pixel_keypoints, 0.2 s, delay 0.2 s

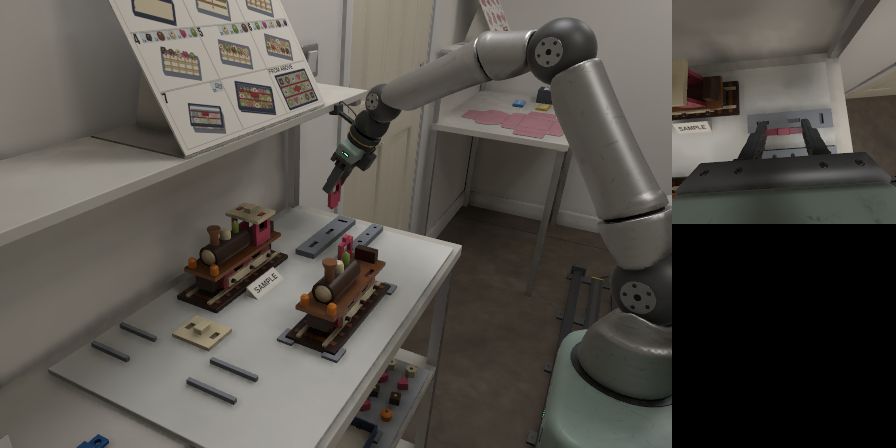R -3 -92 1210, -45 69 56, 46 -36 81, 49. Base. Camera 591, 4 -90 -43

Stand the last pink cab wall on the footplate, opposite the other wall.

R537358413503432419515420418
